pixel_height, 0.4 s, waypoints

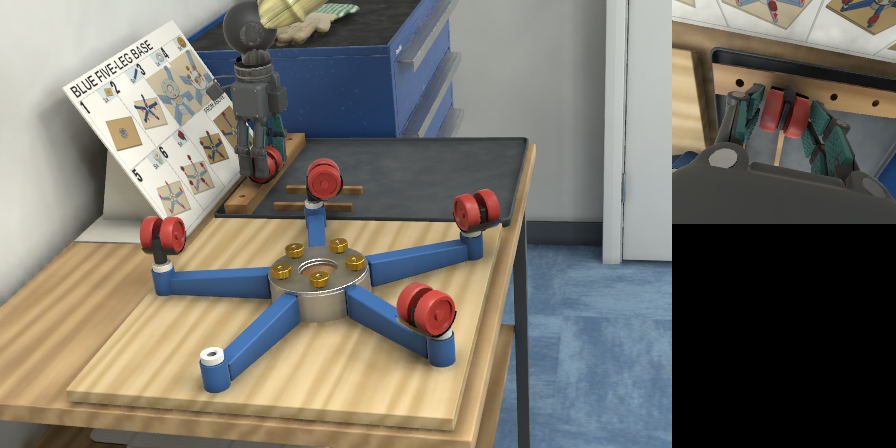R -185 585 1566, -4 100 4, 38 -2 92, 59. Base. Camera 657, -4 42 91, 99 10 0

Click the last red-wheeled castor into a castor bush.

R262158072500500500460 B500500500
